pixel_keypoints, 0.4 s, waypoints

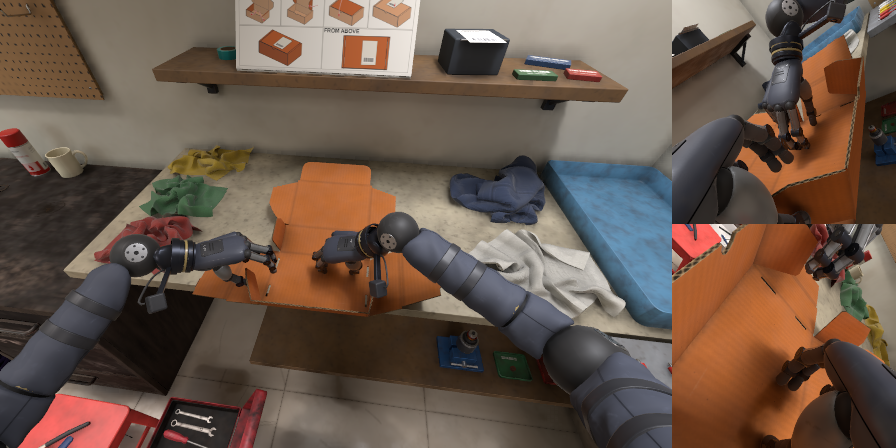R 7 108 689, 1 51 86, -98 -17 11, 51, tips 12 16 124, 23 80 125, 6 83 125, -10 41 65, -21 39 58. L -163 106 619, 43 52 74, -82 56 9, 47, tips 15 -15 124, 23 -77 125, 6 -76 125, -10 -40 66, -21 -39 59. Base. Head 8 44. Camera 1394, 0 -72 -69

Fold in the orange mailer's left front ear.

R503538512518575509487565510t503496501i501503501m500499500r499500499l500500500 L410531510434586500457570490t499495500r500500500l501500500 B500500500
